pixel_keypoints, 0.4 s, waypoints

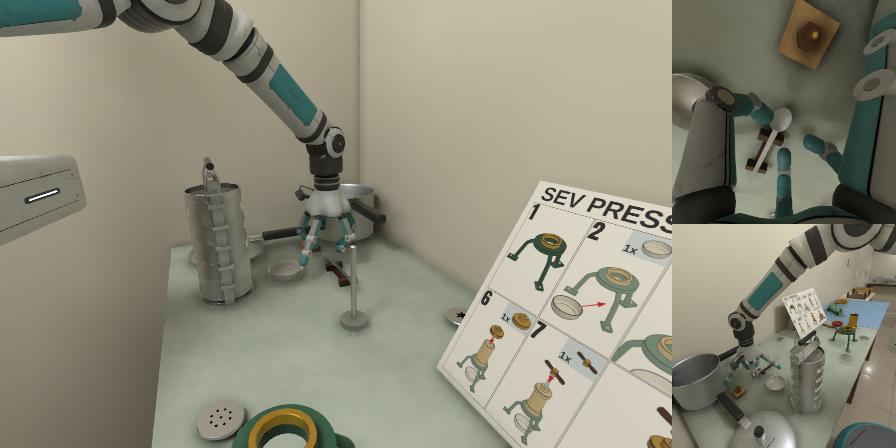R -17 58 858, 2 95 32, 99 2 -14, 48, tips 0 -32 133, 113 -37 129, 19 26 133, -19 26 133, -113 -37 129. Base. Camera 373, -2 -95 -33

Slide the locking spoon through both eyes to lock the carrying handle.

R491468504479538504504539505t500504500i499500500m497496500r503496500l500500499 B500500500
